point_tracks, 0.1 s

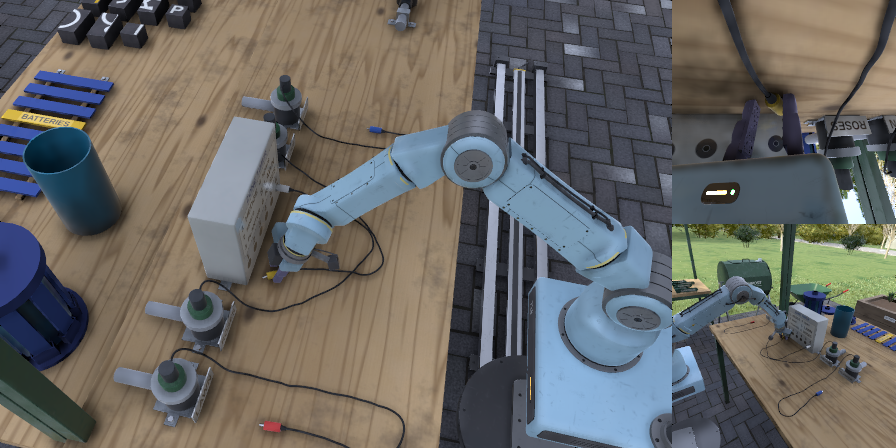R -122 108 1153, -41 61 68, 24 79 -56, 28. Camera 1018, 2 -58 -81
0: (297.9, 241.2, 1.071)
1: (275.0, 264.8, 1.166)
2: (279.3, 284.1, 1.139)

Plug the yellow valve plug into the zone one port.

0: (297.9, 241.1, 1.071)
1: (276.3, 270.1, 1.158)
2: (278.1, 278.3, 1.147)
